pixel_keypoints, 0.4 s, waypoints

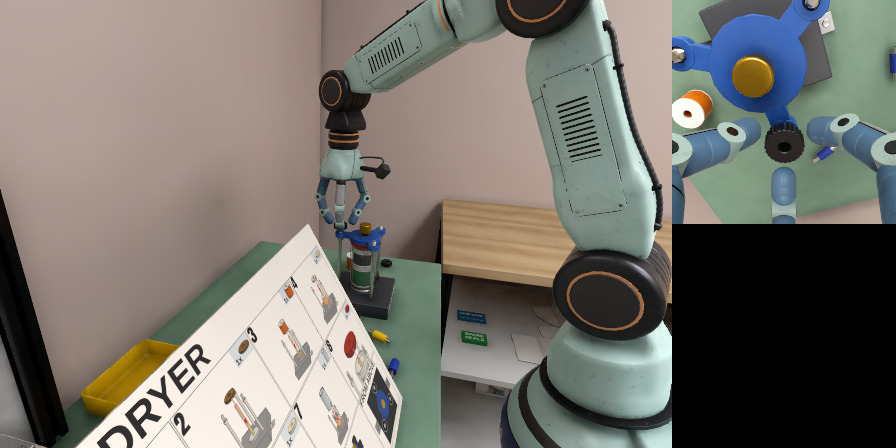R 10 -9 799, -3 94 35, -90 13 -42, 36, tips 0 -26 147, 23 13 147, -22 13 147. Base. Camera 448, 3 -94 -35

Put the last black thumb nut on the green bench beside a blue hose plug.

R506410502513494499495498506t500507500i494497500m507496500 B500500500
